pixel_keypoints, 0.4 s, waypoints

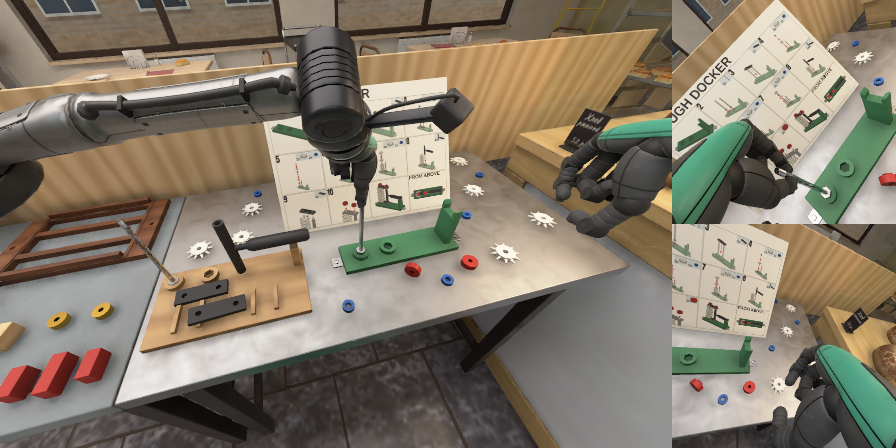R 269 -13 285, -13 68 72, 30 -66 69, 15, tips 17 25 106, 17 68 108, 6 44 74, -10 40 66, -21 40 59. L 44 -46 401, 8 70 71, -17 72 -68, 0, tips 15 -37 125, 16 -55 126, 7 -45 63, -10 -43 56, -22 -42 51. Base. Head 8 28. Camera 411, -4 -72 -69

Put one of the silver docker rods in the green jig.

R841327498731499493720466504t500499500i500500500m500500500r500500500l500500500 L525355513t500497499i500503500m500500500r500501500l500500500
